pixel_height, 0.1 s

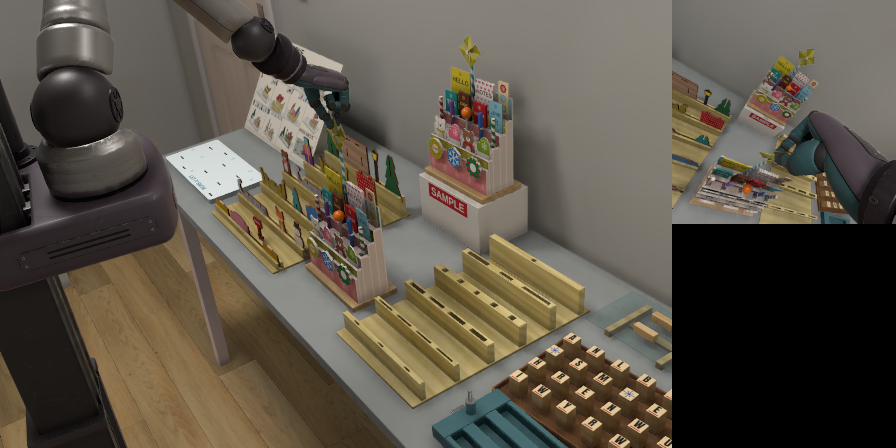R -78 571 1344, 7 100 4, 92 -8 39, 0, tips 15 41 125, 16 52 126, 7 44 67, -10 41 59, -22 40 54. Base. Camera 917, -7 51 86, 99 13 0

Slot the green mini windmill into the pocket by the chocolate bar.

R332123339500500500501t500506498i501493498m500500500r500500500l501499501 B500500500
